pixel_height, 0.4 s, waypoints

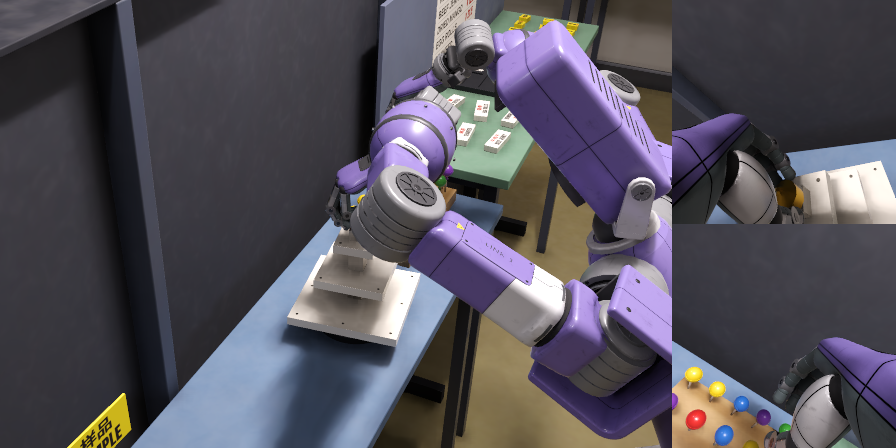R 157 762 1474, 0 100 0, -90 0 44, 28, tips 15 25 124, 24 68 125, 6 68 125, -10 40 66. L 49 766 1166, 0 100 1, 100 0 10, 26, tips 15 -26 124, 24 -67 125, 7 -67 125, -10 -41 65. Camera 980, 1 55 83, 100 -2 0

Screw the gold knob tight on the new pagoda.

R409131217500500501501t500500500i500500501m500500501r500500500 L358218213499452499478t502480494i499508498m499508497r500500497
